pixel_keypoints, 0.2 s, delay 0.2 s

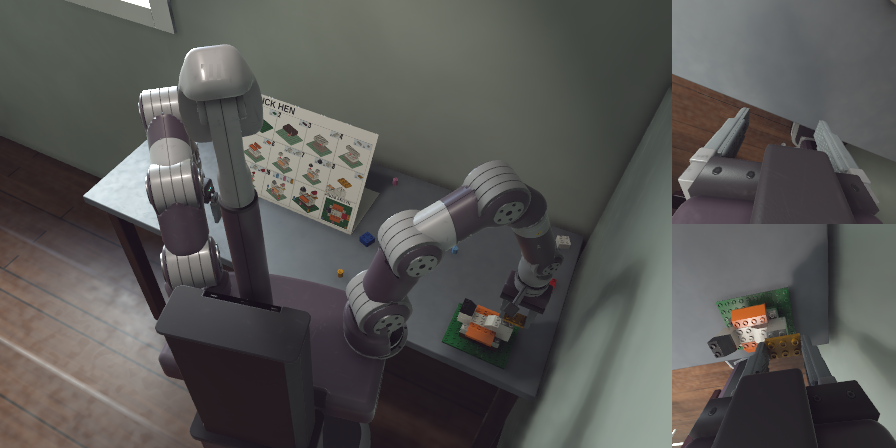R 412 211 1301, 0 66 75, 88 35 -31, 47. L -374 -29 1557, 0 66 75, 97 18 -16, 94. Base. Camera 1252, 0 -66 -75

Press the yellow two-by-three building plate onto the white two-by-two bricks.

R690595509664633507689647510 L356436500383488500345477500 B500500500
